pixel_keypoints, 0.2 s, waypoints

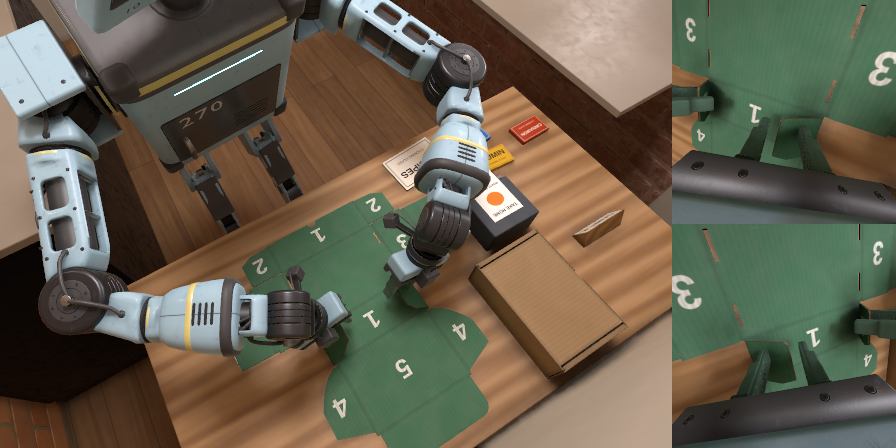R 0 198 844, 35 28 89, 79 -60 -12, 40. L 127 129 873, -24 60 76, 83 -27 48, 41. Base. Camera 1668, -6 -47 -88

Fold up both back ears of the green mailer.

R488634527493659522517634528 L573558515566593516544610521 B500500500
